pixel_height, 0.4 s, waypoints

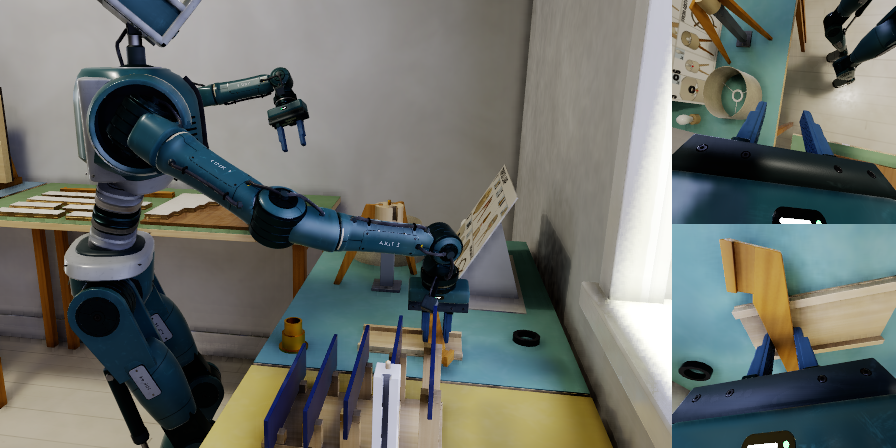R 199 526 1092, 3 97 23, -99 1 13, 27. L -120 249 1756, 20 84 -50, -92 34 21, 48. Base. Camera 553, 0 27 96, 100 -1 0

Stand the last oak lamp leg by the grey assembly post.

R431304074472464477473 L293143305 B500500500
